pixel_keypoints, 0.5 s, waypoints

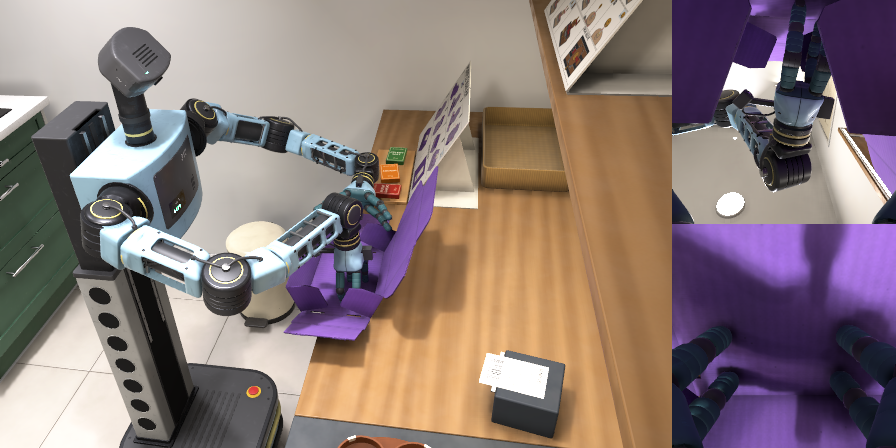R 43 152 1448, 14 82 56, 19 -57 80, 68, tips 19 -42 131, 19 42 131, -19 42 131, -19 -42 131. L 39 -7 1516, -20 65 -74, 98 11 -17, 112, tips 18 89 117, 19 -88 118, -19 -88 118, -19 87 118. Base. Camera 1838, -6 -82 -58

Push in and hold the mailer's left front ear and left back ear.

R511541504514619505521585501t500501500i500499502m500501500r500500500 L520454504539500502486496505t501499501i500500500m500500500r500501499 B500500500
